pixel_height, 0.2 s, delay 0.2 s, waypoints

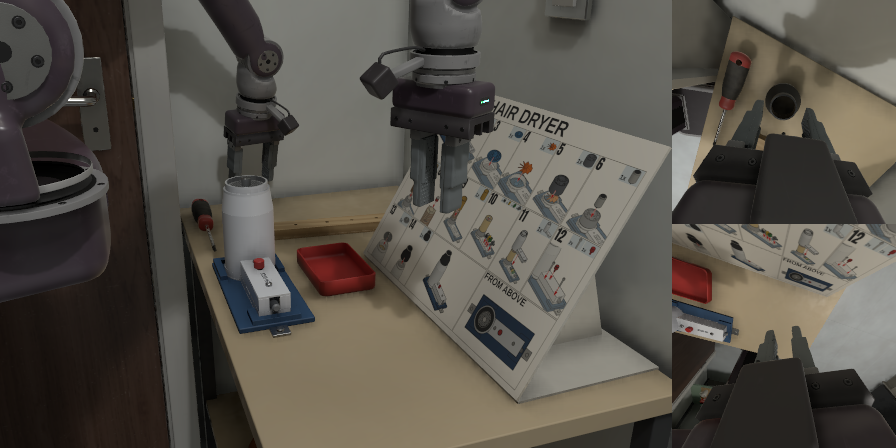R 108 227 685, 0 100 1, 75 0 -66, 24. L -154 350 1178, -12 98 17, 83 1 56, 56. Base. Camera 429, 0 35 94, 100 0 0

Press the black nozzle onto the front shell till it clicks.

R437195202500500500500 L251189052500500499500 B500500500
